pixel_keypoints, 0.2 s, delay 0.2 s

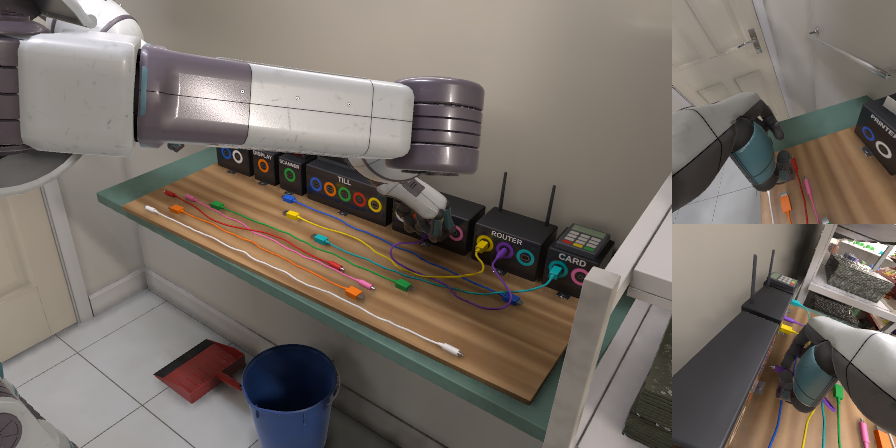R 193 29 1280, 18 74 65, 78 30 -56, 0, tips 23 44 133, 28 67 136, 9 56 79. L -403 -181 1456, 15 70 69, 83 30 -48, 11, tips 24 -36 133, 26 -81 135, 8 -54 93. Base. Camera 730, 0 -86 -51

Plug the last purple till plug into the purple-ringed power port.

R590449508590513508598517508t504523488i504480485m500499501 L312322500334387501327384499t500499499i500500500m500500500 B500500500
